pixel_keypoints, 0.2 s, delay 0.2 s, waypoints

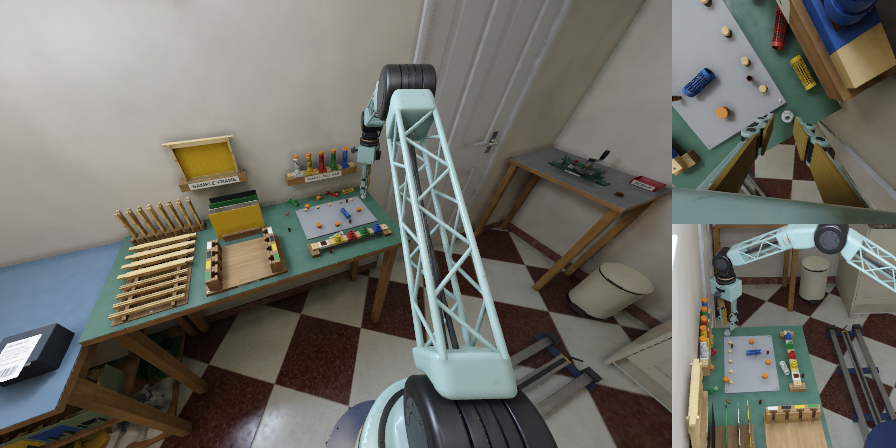R 157 -198 1215, 0 77 64, 32 -61 73, 40. Camera 710, 0 -75 -66

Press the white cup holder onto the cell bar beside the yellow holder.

R530416507526449508529441508
